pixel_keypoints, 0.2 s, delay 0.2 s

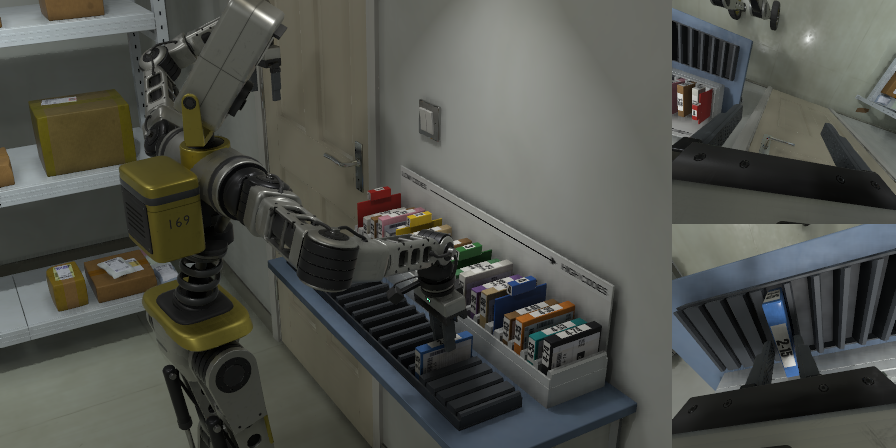R 210 225 1552, 16 87 47, -45 -35 82, 28. L -185 -346 2086, 3 91 41, -56 -33 76, 110. Base. Camera 941, -3 -91 -41

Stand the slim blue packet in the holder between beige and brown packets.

R600594500609674507604667492 L425232500 B500500500
